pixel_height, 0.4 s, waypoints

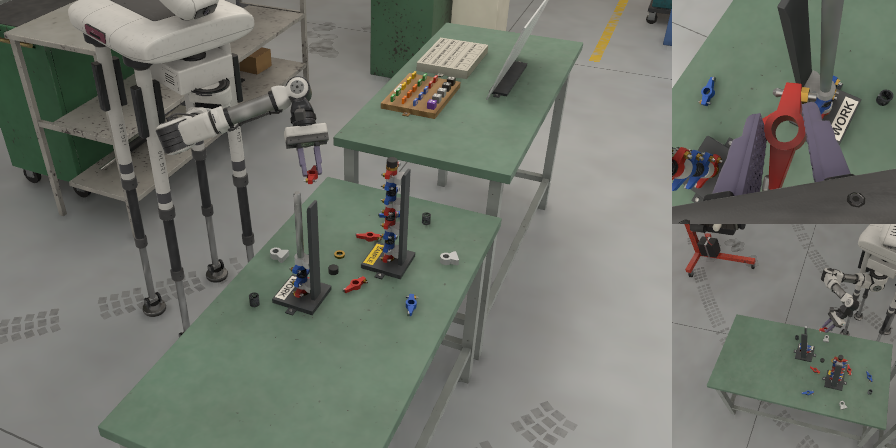R -82 1016 1680, 15 71 -69, -98 -1 -22, 29. Base. Camera 1354, -1 58 82, 100 2 0

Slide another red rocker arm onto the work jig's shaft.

R301167382499531500471 B500500500
